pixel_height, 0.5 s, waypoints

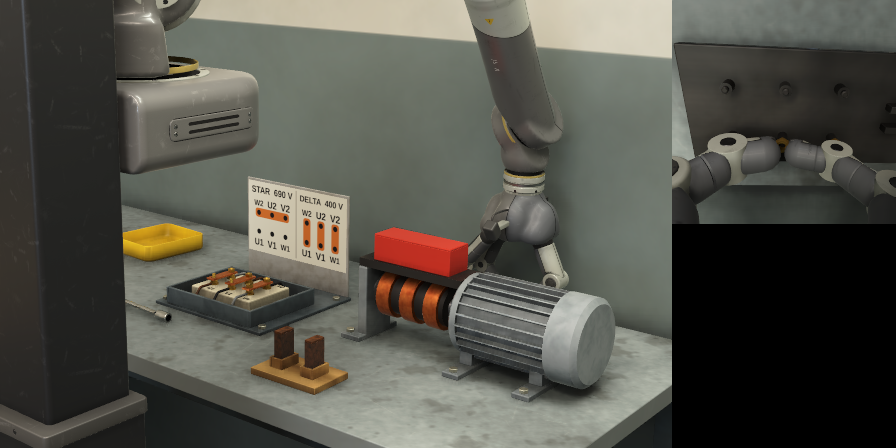R 279 546 1610, 0 100 6, -77 -3 64, 3, tips 0 -15 158, 30 118 163, 0 11 160, -30 119 162. Base. Camera 573, 0 26 97, 100 -1 0

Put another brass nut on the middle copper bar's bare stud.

R516287047500499500498t500504498i500489507m500494498r500486509 B500500500
